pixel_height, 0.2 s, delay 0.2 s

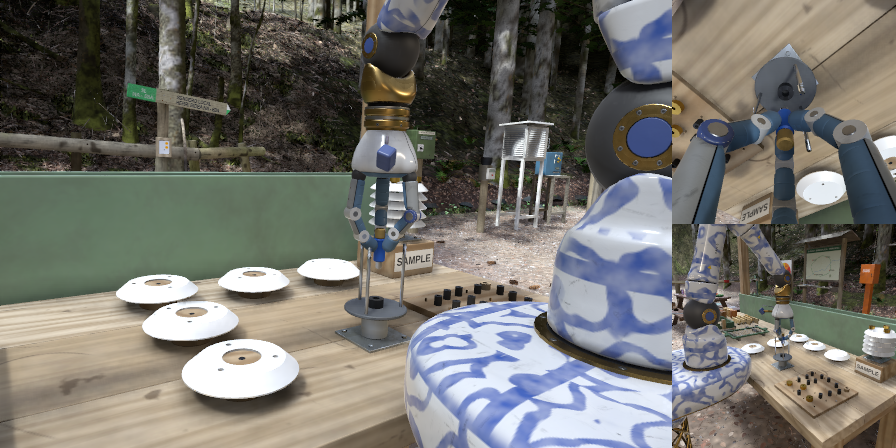R 66 126 654, 1 100 0, -82 0 57, 10, tips 0 -12 146, 11 7 146, -12 8 146. Camera 266, 1 16 99, 100 -4 0

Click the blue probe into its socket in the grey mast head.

R378263108500500501490t500513493i482490489m517489489
